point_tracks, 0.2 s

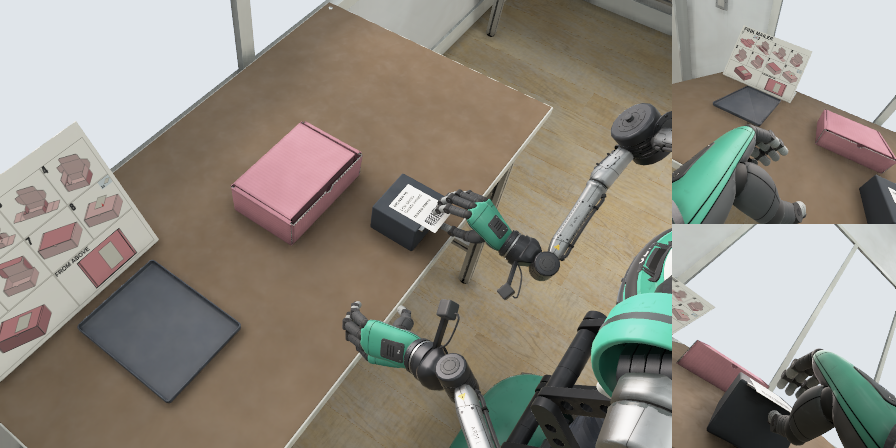R 221 -12 1361, -72 -12 69, -37 -77 -52, 29, tips 15 25 124, 21 69 125, 4 68 125, -13 69 121, -28 70 109. L 76 152 1157, 0 -31 95, 100 4 1, 63, tips 15 -8 125, 21 -85 126, 4 -86 125, -12 -86 121, -28 -88 109. Base. Camera 1164, 3 -59 -80
0: (492.9, 224.7, 1.279)
1: (445.0, 226.4, 1.374)
2: (438.4, 208.2, 1.348)
3: (0.015, 0.025, 0.124)
4: (0.021, 0.069, 0.125)
5: (0.004, 0.068, 0.125)
6: (-0.013, 0.069, 0.121)
7: (-0.028, 0.070, 0.109)
10: (383.2, 342.4, 1.043)
11: (402.0, 310.6, 1.157)
12: (354.9, 308.9, 1.156)
13: (0.015, -0.008, 0.125)
14: (0.021, -0.085, 0.126)
15: (0.004, -0.086, 0.125)
16: (-0.012, -0.086, 0.121)
17: (-0.028, -0.088, 0.109)
base: (0.000, 0.000, 0.000)

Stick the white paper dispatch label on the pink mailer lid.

0: (492.8, 224.7, 1.279)
1: (444.5, 225.2, 1.372)
2: (438.8, 209.4, 1.350)
3: (0.015, 0.028, 0.124)
4: (0.021, 0.065, 0.125)
5: (0.004, 0.063, 0.125)
6: (-0.013, 0.065, 0.121)
7: (-0.028, 0.065, 0.109)
10: (383.2, 342.4, 1.043)
11: (402.0, 310.6, 1.157)
12: (354.8, 308.9, 1.156)
13: (0.015, -0.007, 0.125)
14: (0.021, -0.086, 0.126)
15: (0.004, -0.086, 0.126)
16: (-0.013, -0.086, 0.122)
